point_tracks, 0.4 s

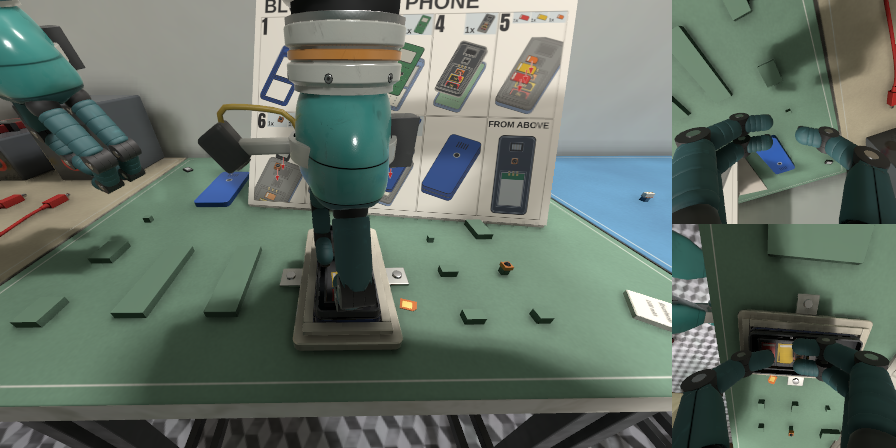R 3 46 216, 0 83 56, -15 -56 82, 17, tips 0 -18 130, 12 16 130, -12 17 131. L -259 -50 273, -1 70 71, -90 -31 29, 21, tips 0 20 129, 12 -18 131, -12 -18 130. Base. Head 17 34. Camera 188, 0 -83 -56
0: (341.5, 136.7, 0.149)
1: (342.4, 290.0, 0.201)
2: (335.7, 259.6, 0.232)
3: (0.000, -0.018, 0.130)
4: (0.012, 0.016, 0.130)
5: (-0.012, 0.017, 0.131)
10: (4.4, 50.3, 0.187)
11: (95.6, 174.0, 0.279)
12: (118.2, 183.4, 0.267)
13: (0.000, 0.020, 0.129)
14: (0.012, -0.018, 0.131)
15: (-0.012, -0.018, 0.130)
base: (0.000, 0.000, 0.000)
head: (0.291, 0.599)

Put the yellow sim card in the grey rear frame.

0: (341.7, 118.1, 0.143)
1: (342.5, 281.0, 0.195)
2: (335.7, 251.2, 0.225)
10: (4.4, 50.3, 0.187)
11: (95.5, 173.9, 0.279)
12: (118.3, 183.4, 0.267)
14: (0.012, -0.019, 0.131)
15: (-0.012, -0.019, 0.131)
